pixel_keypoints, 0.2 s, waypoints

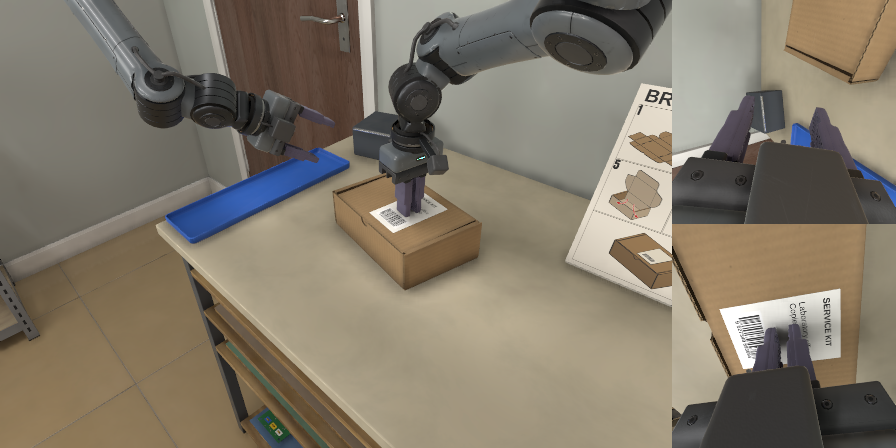R 127 -32 860, 5 78 62, 87 -34 35, 12. L -33 -156 906, 77 18 61, -42 86 28, 60. Base. Camera 560, -8 -82 -57

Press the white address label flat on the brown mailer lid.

R571375491559472491577462493 L422330518468390517486333519 B500500500
